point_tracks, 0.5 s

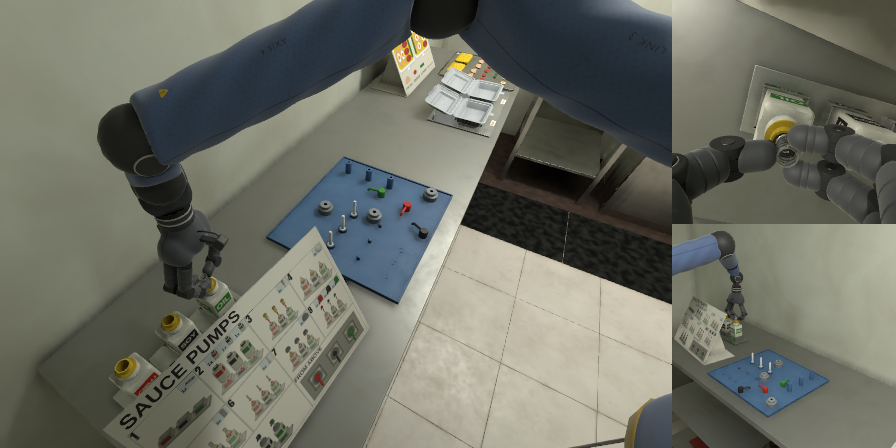R -278 118 677, -2 70 71, -31 67 -67, 5, tips 0 -17 158, 15 12 160, -15 10 160. Base. Camera 729, 1 -67 -74
0: (186.5, 240.9, 0.592)
1: (207.2, 273.9, 0.685)
2: (200.3, 283.2, 0.668)
3: (0.000, -0.017, 0.158)
4: (0.015, 0.012, 0.160)
5: (-0.015, 0.010, 0.160)
base: (0.000, 0.000, 0.000)

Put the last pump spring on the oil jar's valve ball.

0: (187.1, 240.6, 0.592)
1: (208.2, 273.0, 0.687)
2: (200.1, 283.8, 0.667)
3: (0.000, -0.019, 0.159)
4: (0.015, 0.015, 0.160)
5: (-0.015, 0.012, 0.161)
